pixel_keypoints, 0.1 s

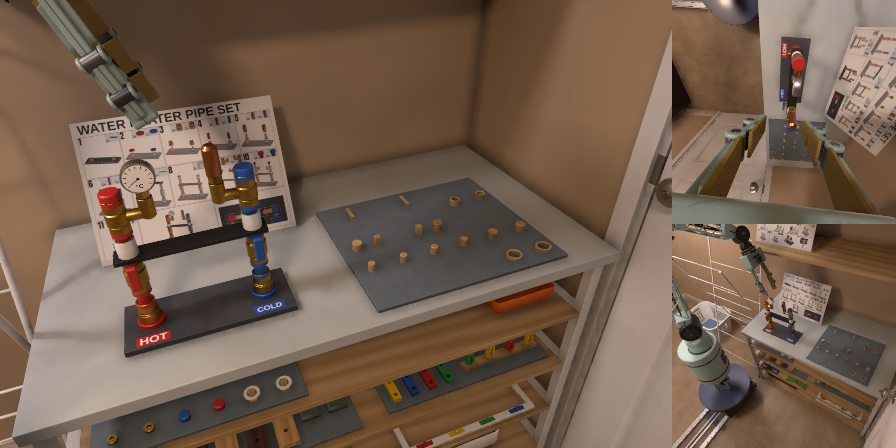R -262 -168 643, 42 68 60, -27 -53 80, 70. Base. Camera 623, -4 -83 -55

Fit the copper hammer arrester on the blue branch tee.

done
